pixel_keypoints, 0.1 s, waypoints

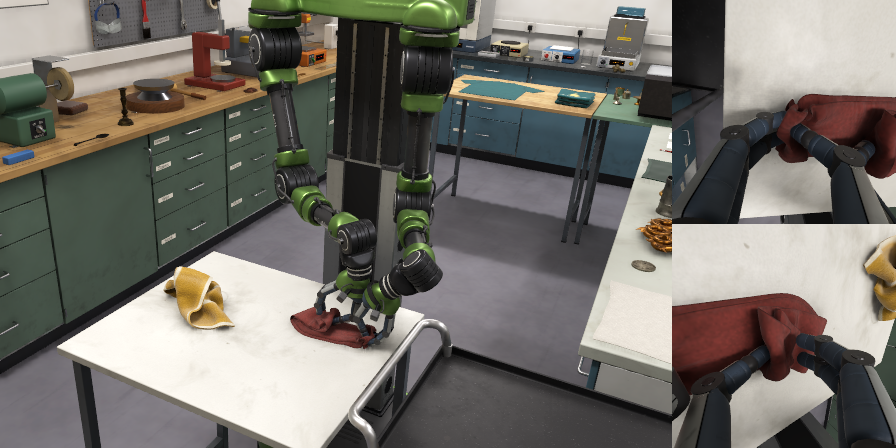R -17 226 1641, -54 68 50, -77 -64 4, 28, tips 0 -23 145, 12 21 146, -12 22 146. L 87 278 1595, -19 87 46, -92 -32 24, 0, tips 0 13 145, 12 -2 147, -12 -2 146. Base. Camera 1045, 4 -91 -41

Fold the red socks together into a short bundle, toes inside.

R521591500501644501484622500t500499500i500502501m500503500 L544606500529663500539668499t500474486i500521488m500519489 B500500500
